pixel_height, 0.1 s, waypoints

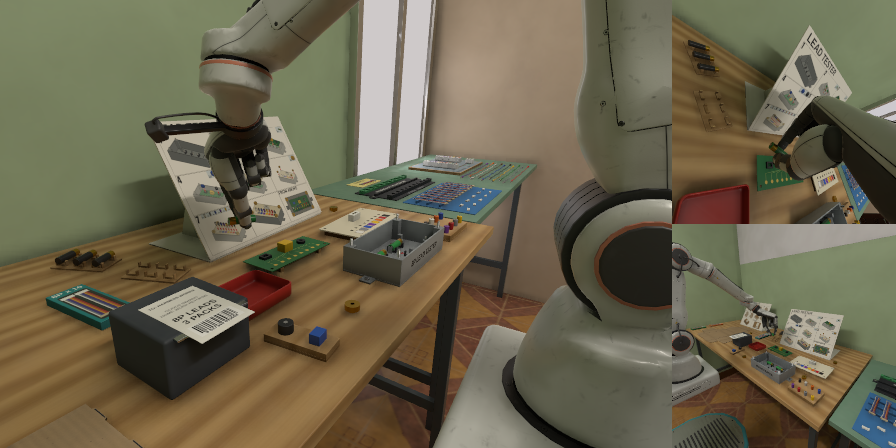R -167 204 676, 14 97 21, -45 -13 88, 0, tips 21 51 176, 23 81 178, 10 64 89, -15 61 80, -31 59 72. Base. Camera 317, 1 31 95, 100 -2 0

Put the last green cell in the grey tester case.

R277213112502558499501t501515495i502487496m500500500r500500500l501500500 B500500500
